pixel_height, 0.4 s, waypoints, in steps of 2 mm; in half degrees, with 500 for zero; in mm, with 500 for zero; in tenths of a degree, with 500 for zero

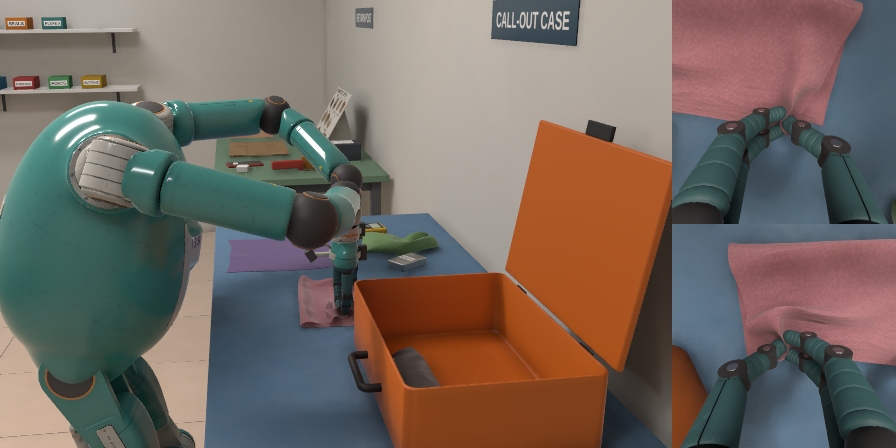R 14 593 1467, 0 100 -1, -13 1 99, 0, tips 0 -5 146, 12 7 147, -12 6 147. L 21 592 1643, 0 100 0, -10 0 100, 0, tips 0 6 146, 12 -5 147, -12 -6 147. Base. Camera 1419, 0 27 96, 100 1 0

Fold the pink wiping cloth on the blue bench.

R344306413500500500541t500474498i500523499m500523499 L346276413500500500540t500525499i500475500m500476499
